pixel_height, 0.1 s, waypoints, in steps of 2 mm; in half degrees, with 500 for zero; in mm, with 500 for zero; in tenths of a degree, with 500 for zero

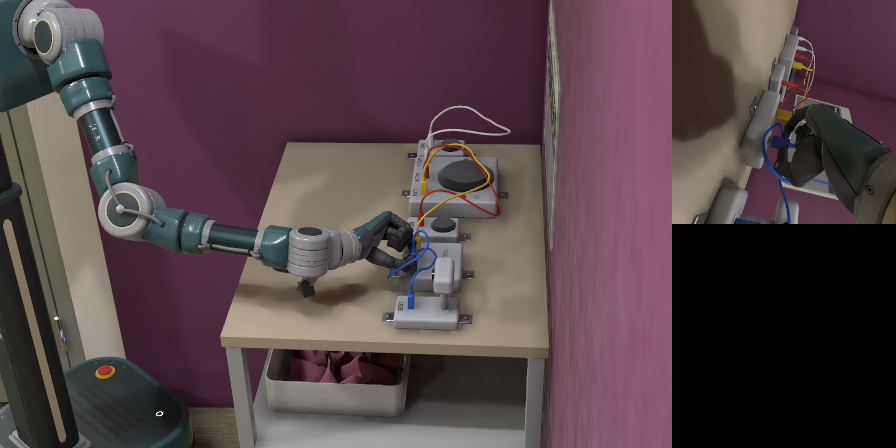R 77 1122 1635, 91 41 -9, 15 -13 98, 5, tips 17 33 106, 20 61 108, 7 45 63, -10 43 55, -22 42 51. Base. Camera 1981, -3 54 84, 100 6 0

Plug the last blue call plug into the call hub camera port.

R417257428500500500495t503522487i502479486m500500499r500500500l501500500 B500500500
